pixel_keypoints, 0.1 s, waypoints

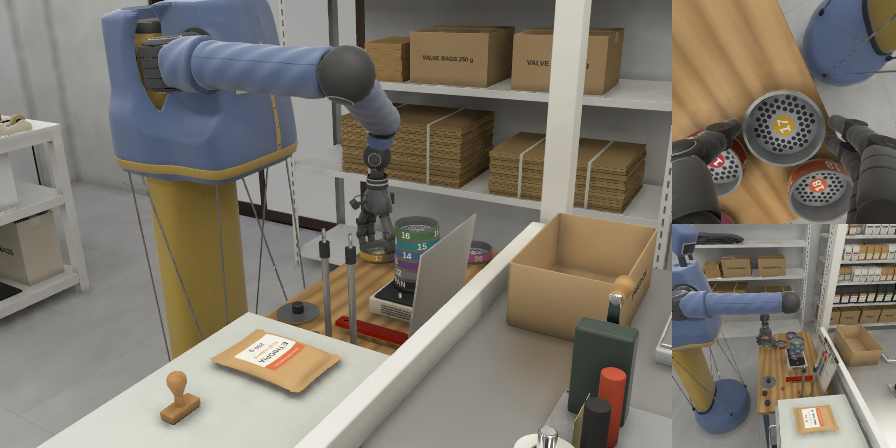R 119 64 1947, 3 94 35, -42 -31 85, 113, tips 0 -68 177, 15 68 178, -15 68 178. Base. Camera 1556, -4 -93 -36

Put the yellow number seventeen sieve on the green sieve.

R540473500549542507532523493t500510500i500485500m500484500 B499500500
